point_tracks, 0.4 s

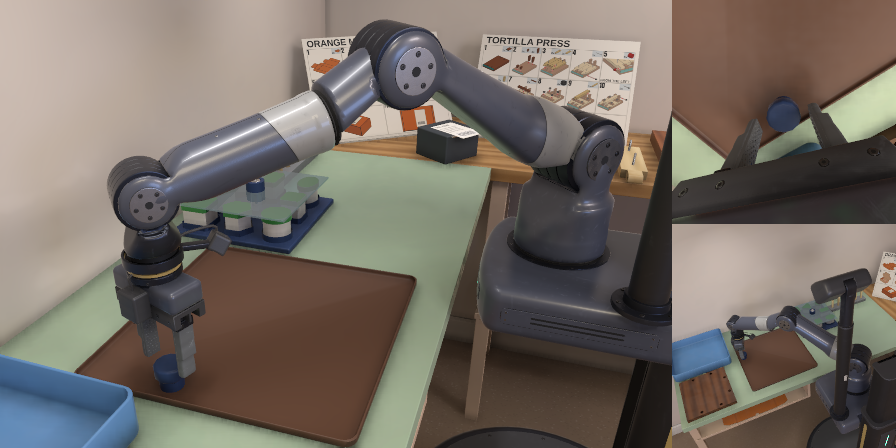R -213 167 770, 0 90 44, 80 26 -54, 59. Base. Camera 537, 0 -90 -44
0: (154.7, 272.5, 0.717)
1: (147.9, 342.8, 0.791)
2: (187.9, 366.2, 0.748)
base: (0.000, 0.000, 0.000)

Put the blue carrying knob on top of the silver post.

0: (158.0, 293.9, 0.731)
1: (150.9, 361.1, 0.805)
2: (190.4, 385.1, 0.762)
